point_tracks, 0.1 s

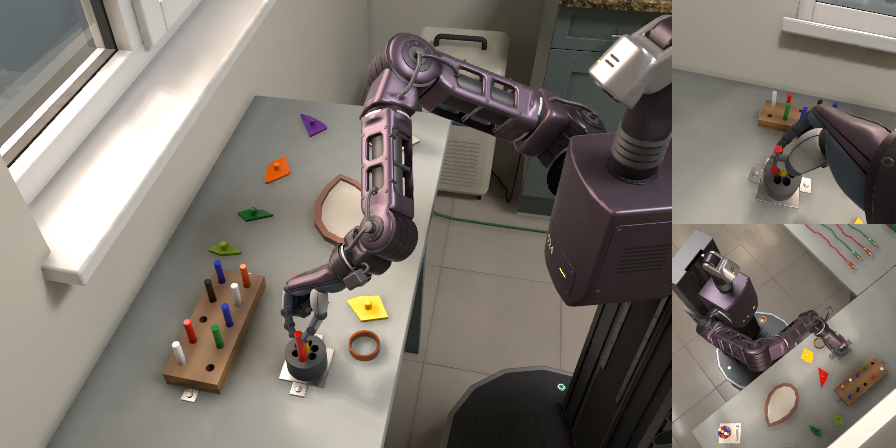R -53 157 951, -18 95 27, -90 -27 34, 2, tips 13 28 104, 13 49 105, 6 37 56, -8 35 50, -18 34 45. Base. Camera 874, -5 -71 -70
0: (311.9, 254.3, 0.918)
1: (304.8, 333.9, 0.947)
2: (291.5, 329.0, 0.954)
3: (0.013, 0.028, 0.104)
4: (0.013, 0.049, 0.105)
5: (0.006, 0.037, 0.056)
6: (-0.008, 0.035, 0.050)
7: (-0.018, 0.034, 0.045)
base: (0.000, 0.000, 0.000)

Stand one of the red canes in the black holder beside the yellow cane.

0: (313.0, 260.3, 0.926)
1: (305.2, 338.8, 0.956)
2: (293.2, 334.3, 0.963)
3: (0.013, 0.033, 0.103)
4: (0.014, 0.043, 0.103)
6: (-0.009, 0.035, 0.050)
